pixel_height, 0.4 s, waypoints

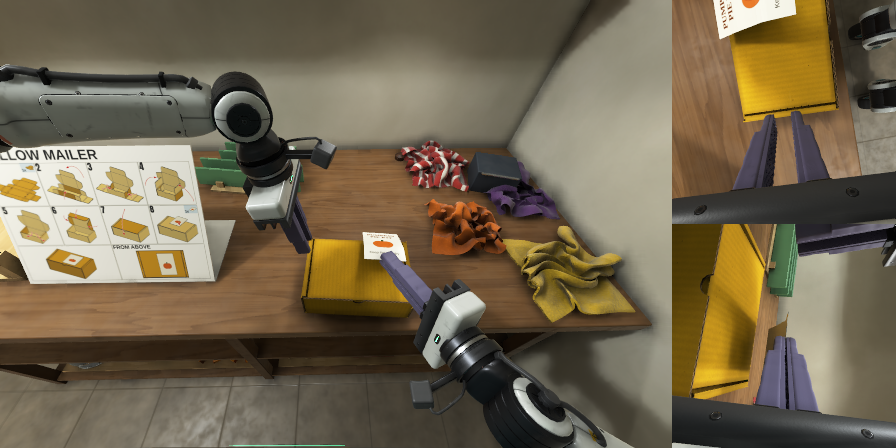R 96 391 255, -41 19 89, 2 -98 22, 0. L -61 385 294, 18 98 2, -5 3 -100, 18. Base. Head 0 49. Camera 536, 0 75 66, 100 0 0

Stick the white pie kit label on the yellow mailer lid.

R376270143501498500499 L303241151 B500500500 E501500
